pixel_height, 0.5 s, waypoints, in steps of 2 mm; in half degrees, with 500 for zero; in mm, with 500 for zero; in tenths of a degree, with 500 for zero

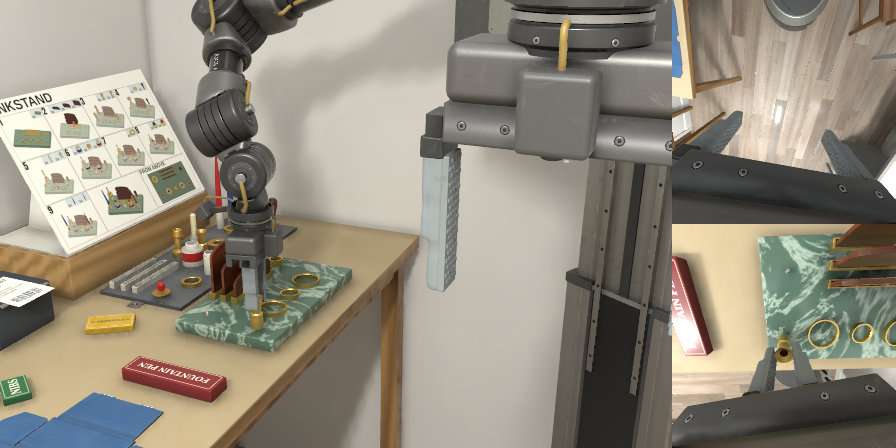R -134 521 1101, 0 100 0, 23 0 97, 23. L 109 164 358, 0 100 0, 89 1 -45, 110. Base. Camera 1398, 0 34 94, 100 1 0

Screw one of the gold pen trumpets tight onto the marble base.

R255296439500631500490 L554285616 B500500500
